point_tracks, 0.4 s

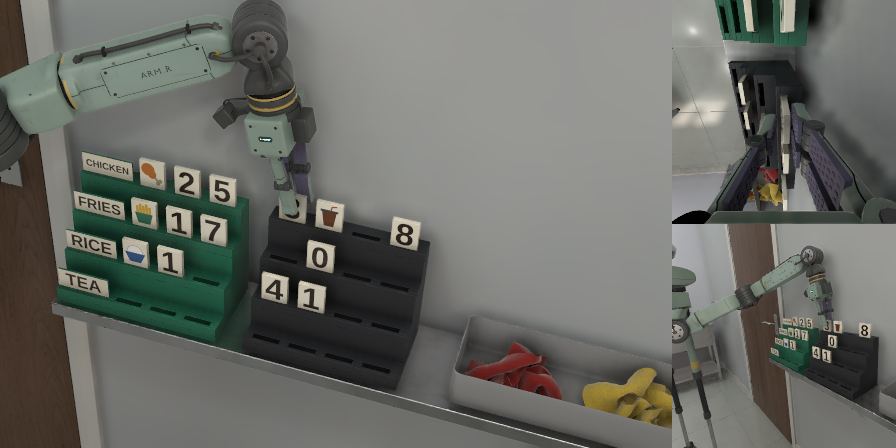R -60 -38 1388, 13 78 61, 31 -62 73, 16. Camera 1782, 6 -80 -60
0: (276.2, 120.4, 1.315)
1: (286.5, 203.2, 1.375)
2: (295.4, 187.3, 1.401)

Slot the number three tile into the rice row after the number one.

0: (276.0, 120.5, 1.315)
1: (288.4, 199.6, 1.380)
2: (293.5, 190.8, 1.395)
